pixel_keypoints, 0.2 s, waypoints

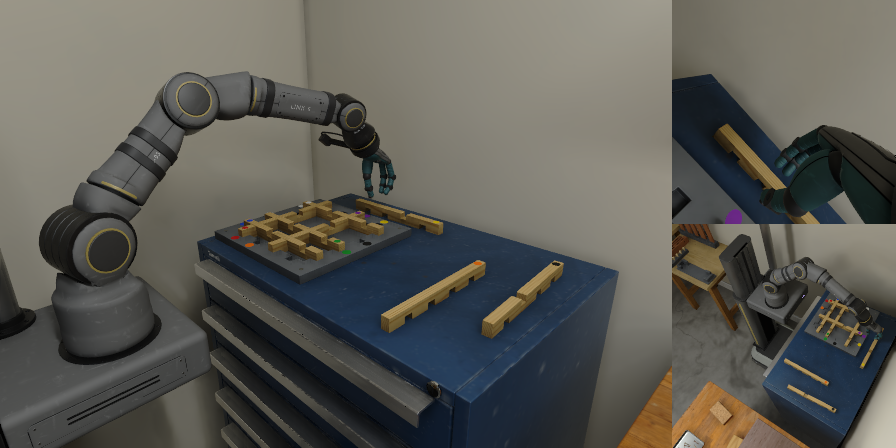R 94 -76 1074, 3 93 35, 73 -26 64, 27, tips 13 19 105, 18 59 106, 3 59 106. Base. Camera 390, -3 -93 -36

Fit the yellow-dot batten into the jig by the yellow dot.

R558381497549463496565455500t500499500i500500500m500501500 B500500500
